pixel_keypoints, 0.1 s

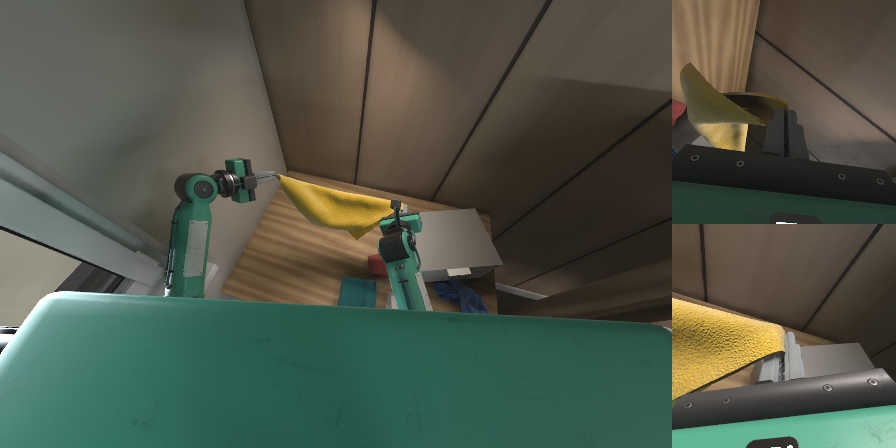R 222 -49 735, 33 -53 78, 86 -17 -48, 3. L -197 -145 672, 61 -30 73, 0 -92 -39, 2. Base. Head 3 58. Camera 1703, 0 -53 -85

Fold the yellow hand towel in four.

R567507481567477483571476490 L401448531434435537435441532 B500500500 E499500
